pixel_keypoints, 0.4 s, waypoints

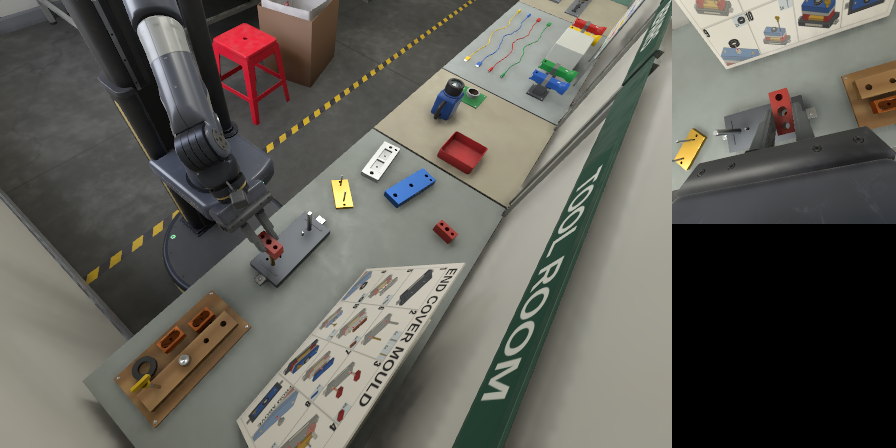R -148 36 661, 39 76 52, -62 63 -46, 25. Base. Camera 721, 9 -52 -85

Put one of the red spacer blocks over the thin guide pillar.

R400461514434522504427531522 B500500500
